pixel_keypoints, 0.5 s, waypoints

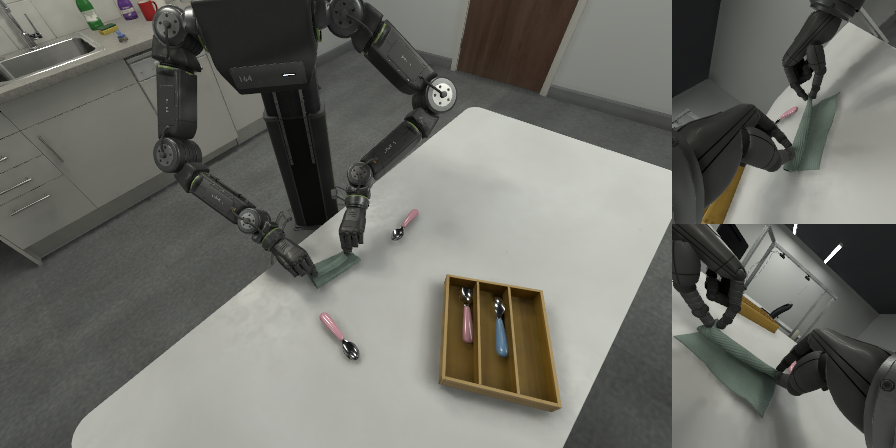R -59 126 795, 53 75 40, 51 9 -85, 0, tips 12 35 103, 14 47 105, 6 38 53, -8 36 47, -18 35 43. L 34 73 829, 7 92 38, 33 -39 86, 0, tips 13 -35 103, 14 -47 104, 6 -38 53, -8 -36 47, -18 -35 43. Camera 714, -10 -64 -76

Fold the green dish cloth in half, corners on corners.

R447521523472570517476572517t503514494i503483492r500500500l500500500 L507477519511537514509541514t502487494i503515493r500500500l500500500
